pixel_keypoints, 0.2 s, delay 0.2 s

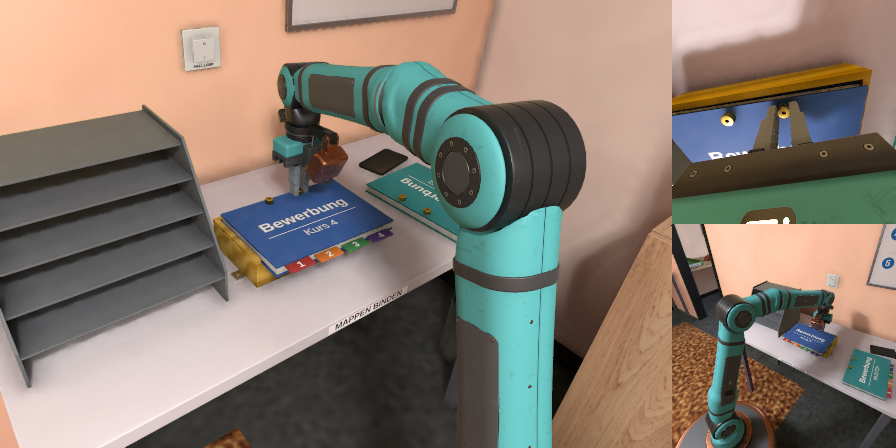R -79 -78 1089, -8 83 56, 74 -33 59, 15. Base. Camera 641, 8 -83 -56

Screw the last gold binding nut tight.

R465367500454449497472439503 B500500500
